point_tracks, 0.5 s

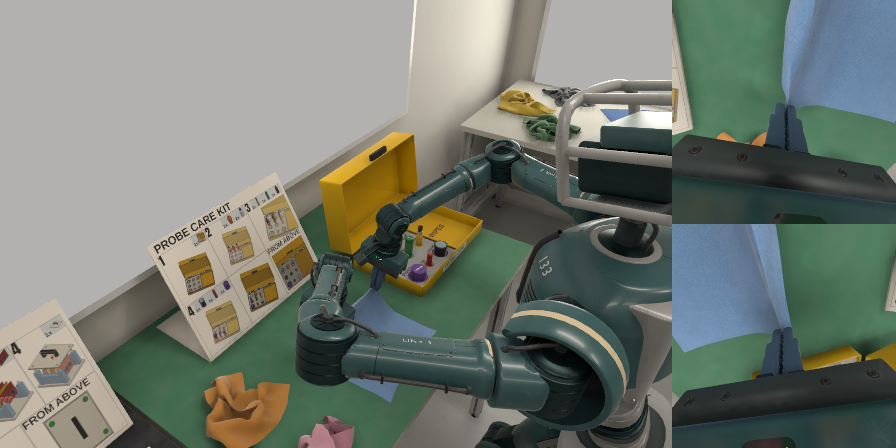R 101 150 1347, -13 76 64, -81 -46 38, 2. L -31 248 1187, -13 76 64, 79 47 -39, 2. Base. Camera 1753, 0 -83 -56
0: (384.3, 248.0, 1.270)
1: (378.9, 285.3, 1.343)
2: (371.6, 280.9, 1.351)
10: (327.9, 299.3, 1.111)
11: (324.9, 338.5, 1.183)
12: (317.1, 333.0, 1.191)
base: (0.000, 0.000, 0.000)

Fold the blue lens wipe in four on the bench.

0: (405.9, 251.4, 1.234)
1: (394.8, 287.0, 1.312)
2: (388.1, 282.4, 1.318)
10: (351.9, 305.3, 1.073)
11: (342.6, 342.3, 1.150)
12: (335.3, 336.5, 1.157)
